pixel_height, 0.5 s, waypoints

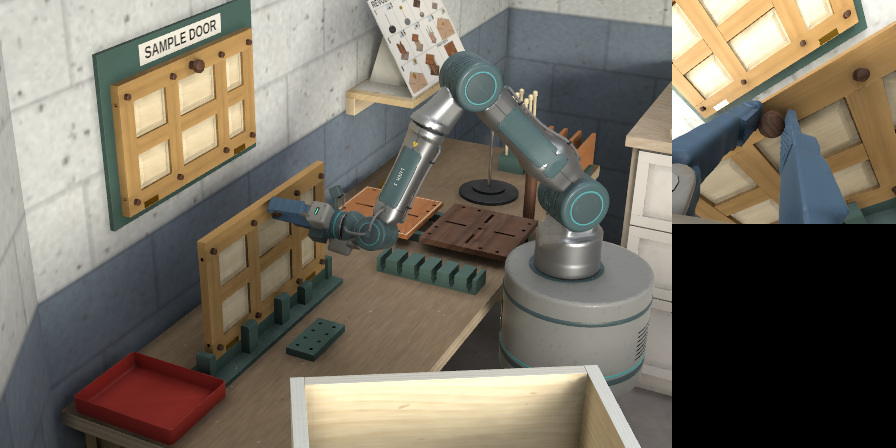R -133 1007 2176, -87 2 49, 34 73 59, 28. Base. Camera 1310, 0 43 90, 100 0 0

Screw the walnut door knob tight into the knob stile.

R274215300380500564494
